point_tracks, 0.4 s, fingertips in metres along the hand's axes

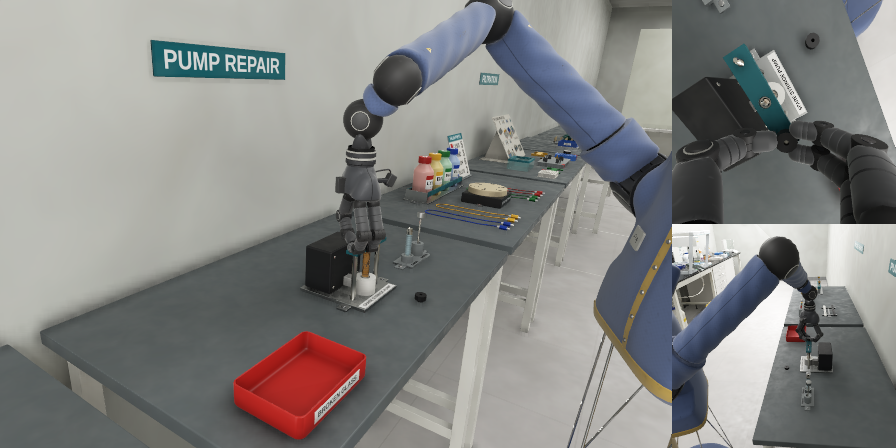R 41 50 952, -4 95 31, 40 30 -87, 12, tips 0 -18 158, 15 15 160, -15 16 160. Camera 1289, 4 -95 -31
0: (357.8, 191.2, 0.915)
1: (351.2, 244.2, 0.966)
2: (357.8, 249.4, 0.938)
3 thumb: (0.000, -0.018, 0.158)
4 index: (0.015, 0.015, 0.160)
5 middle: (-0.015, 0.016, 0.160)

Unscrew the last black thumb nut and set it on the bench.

0: (356.8, 191.0, 0.912)
1: (348.6, 245.9, 0.952)
2: (357.9, 247.3, 0.947)
3 thumb: (0.000, -0.001, 0.146)
4 index: (0.015, 0.000, 0.150)
5 middle: (-0.015, -0.002, 0.151)
